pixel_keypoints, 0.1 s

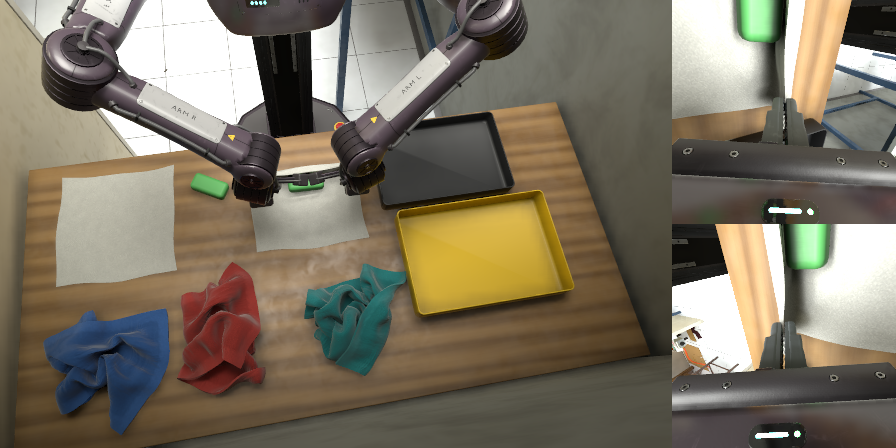R -169 -109 1040, -10 -17 98, 11 98 18, 2. L 29 -135 1056, -11 -18 98, -12 -97 -19, 2. Base. Camera 1012, 3 -33 -94

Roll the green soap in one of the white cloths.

R423450507425426502427445505 L520434506512415503513425503 B500500500
